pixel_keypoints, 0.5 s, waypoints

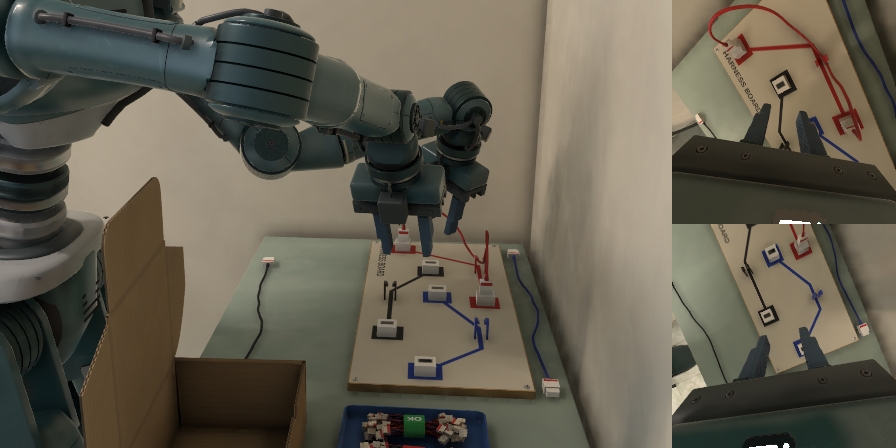R 94 27 1143, 16 73 66, 95 5 -29, 42. L 172 -8 1419, -12 81 57, 63 51 -58, 37. Base. Camera 1335, 0 -95 -31

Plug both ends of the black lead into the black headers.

R527438510512557491558561493 L584415506577516513569477520
